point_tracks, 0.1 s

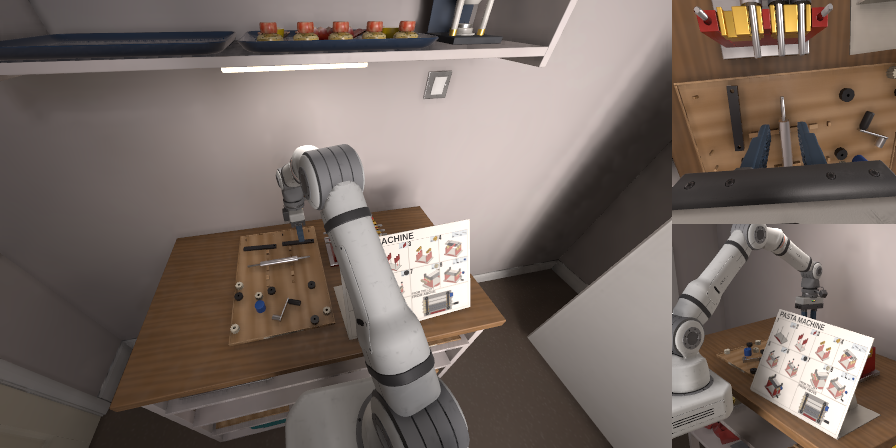R -128 40 881, 8 82 56, 21 54 -82, 32. Base. Camera 1608, 0 -74 -67
0: (294.1, 205.4, 0.814)
1: (299.2, 229.9, 0.903)
2: (300.5, 238.1, 0.860)
base: (0.000, 0.000, 0.000)

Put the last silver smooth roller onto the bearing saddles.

0: (281.1, 216.4, 0.811)
1: (286.3, 237.8, 0.906)
2: (287.2, 247.4, 0.866)
